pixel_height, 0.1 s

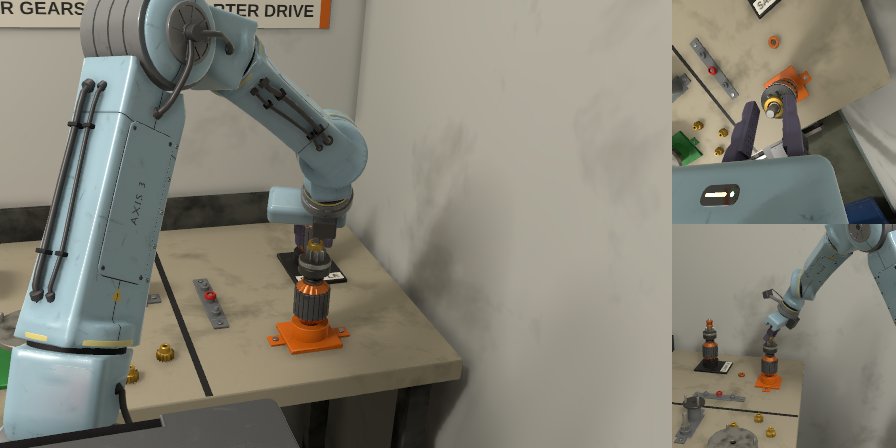R 26 521 1099, 2 87 50, 100 -1 -3, 29. Camera 688, 3 41 91, 100 -8 0

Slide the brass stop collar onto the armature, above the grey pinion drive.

R325234174
